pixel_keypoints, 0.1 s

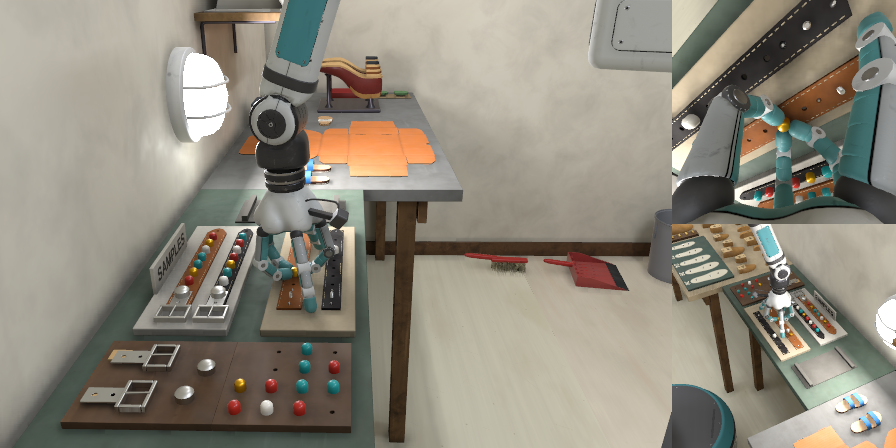R -65 81 893, 6 92 39, -100 4 5, 11, tips 0 -13 132, 99 -32 140, 8 11 132, -8 11 133, -101 -33 139. Base. Camera 437, -1 -92 -40

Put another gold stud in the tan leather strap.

R451471500466575500450576500t500502499i502500498m499499499r501498499l495498497 B500500500
